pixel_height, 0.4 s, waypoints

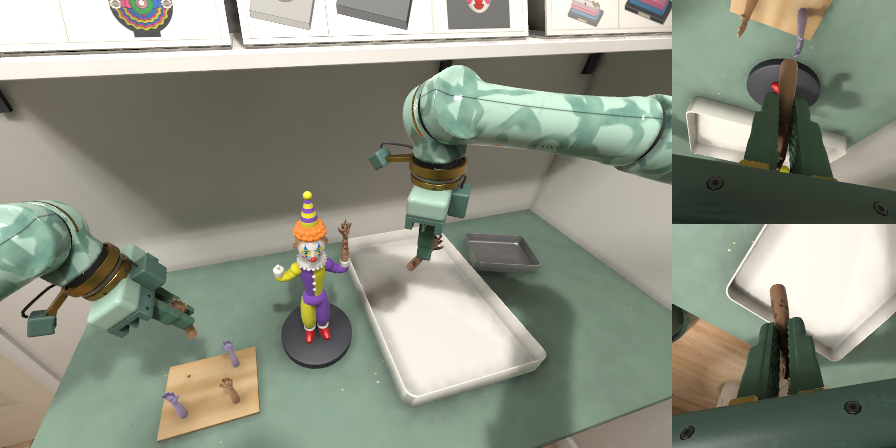R 140 308 341, 8 100 -1, 42 -3 91, 9. L -235 387 274, 42 89 17, -38 0 93, 10. Base. Camera 599, 0 61 79, 100 0 0

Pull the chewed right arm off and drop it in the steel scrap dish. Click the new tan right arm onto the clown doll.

R460228250515550520491 L209296262499503499490 B500500500
